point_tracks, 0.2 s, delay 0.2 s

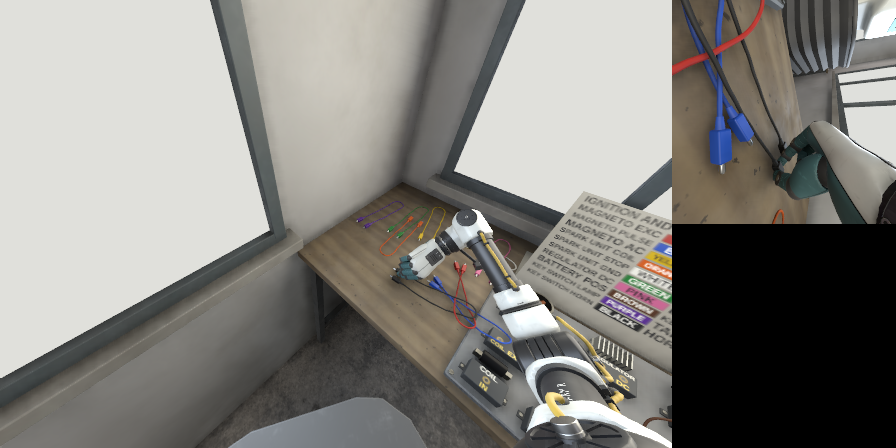R 204 145 695, -51 32 80, -60 54 -59, 0, tips 15 37 124, 16 57 126, 7 44 65, -10 40 58, -21 41 52. Base. Camera 592, 2 -73 -68
0: (434.2, 263.0, 0.599)
1: (402.2, 267.7, 0.701)
2: (399.5, 272.0, 0.689)
3: (0.015, 0.037, 0.124)
4: (0.016, 0.057, 0.126)
5: (0.007, 0.044, 0.065)
6: (-0.010, 0.040, 0.058)
7: (-0.021, 0.041, 0.052)
base: (0.000, 0.000, 0.000)

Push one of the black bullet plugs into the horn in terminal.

0: (437.8, 256.6, 0.580)
1: (404.4, 262.4, 0.682)
2: (401.6, 266.7, 0.670)
3: (0.017, 0.049, 0.120)
4: (0.018, 0.044, 0.121)
5: (0.007, 0.045, 0.063)
6: (-0.010, 0.042, 0.056)
7: (-0.021, 0.041, 0.051)
base: (0.000, 0.000, 0.001)
